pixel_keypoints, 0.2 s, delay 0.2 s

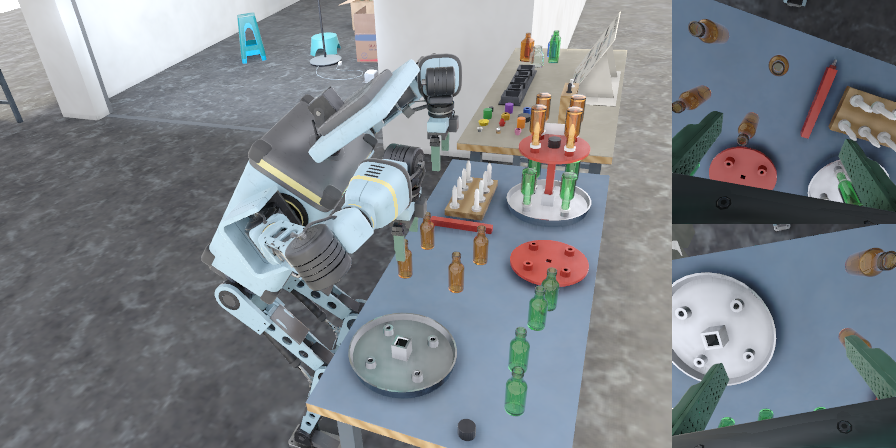R 166 39 1319, 11 83 54, 35 -54 76, 110. L 283 -184 1524, 11 83 54, 35 -54 77, 110. Base. Camera 995, -11 -83 -54

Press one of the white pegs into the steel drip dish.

B499504506
